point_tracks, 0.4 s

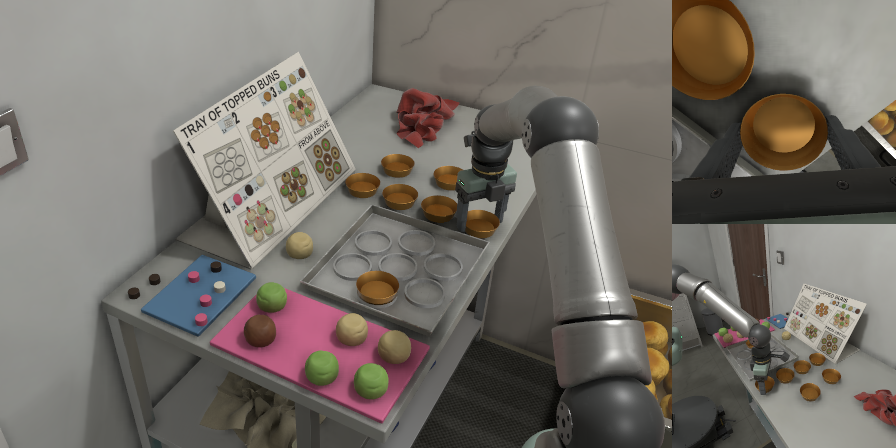R 300 -7 1436, 0 81 59, 94 -21 28, 78. Base. Camera 863, 0 -81 -59
0: (486.8, 170.5, 1.365)
1: (458.4, 224.4, 1.422)
2: (499.6, 214.7, 1.450)
base: (0.000, 0.000, 0.000)

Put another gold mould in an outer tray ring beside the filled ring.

0: (487.1, 161.0, 1.344)
1: (459.6, 215.8, 1.402)
2: (498.8, 206.7, 1.428)
